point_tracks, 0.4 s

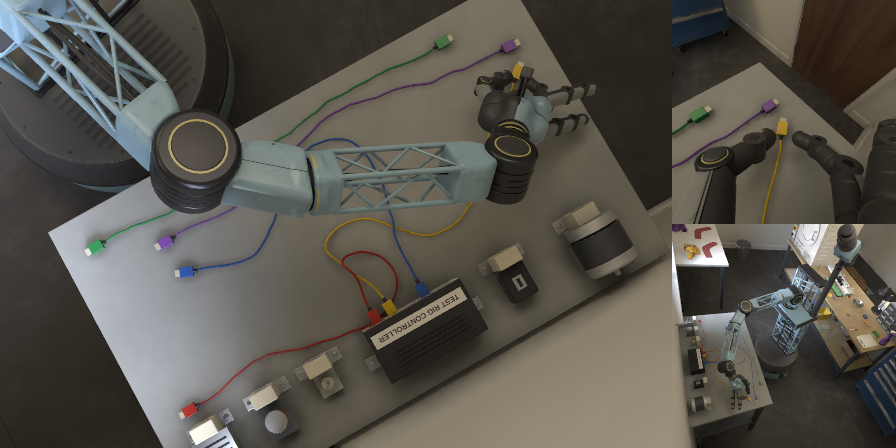R 321 -247 1458, 24 -59 77, 96 27 -8, 20, tips 0 -23 176, 30 122 160, 0 21 178, -30 125 157. Base. Camera 1486, 0 -8 -100
0: (512.4, 116.1, 1.365)
1: (506.1, 79.5, 1.459)
2: (528.5, 85.4, 1.456)
3: (0.000, -0.023, 0.176)
4: (0.030, 0.122, 0.160)
5: (0.000, 0.021, 0.178)
6: (-0.030, 0.125, 0.157)
base: (0.000, 0.000, 0.000)

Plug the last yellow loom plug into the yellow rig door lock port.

0: (511.8, 115.9, 1.369)
1: (505.7, 79.5, 1.463)
2: (528.2, 85.6, 1.460)
4: (0.030, 0.126, 0.155)
5: (0.000, 0.021, 0.179)
